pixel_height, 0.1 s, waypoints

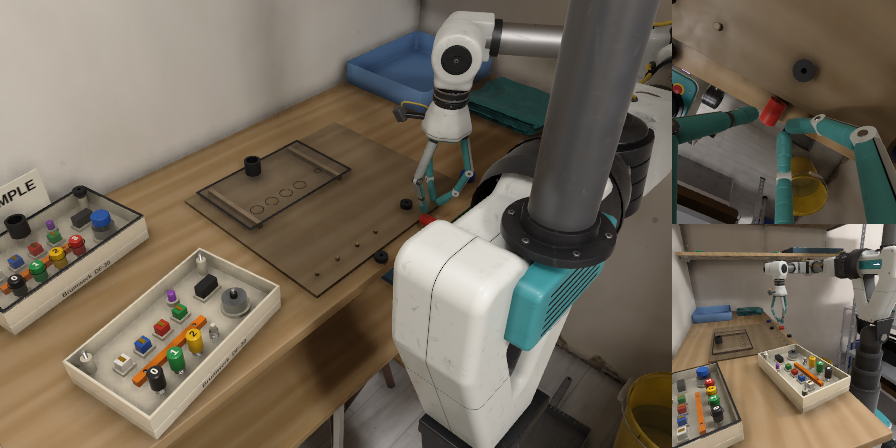R 192 654 863, 0 100 0, 69 0 72, 21, tips 0 -35 199, 7 4 200, -6 4 200. Base. Camera 711, 0 64 77, 100 0 0

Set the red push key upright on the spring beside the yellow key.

R434202047500500500501t500500500i499499499m500500500 B500500500
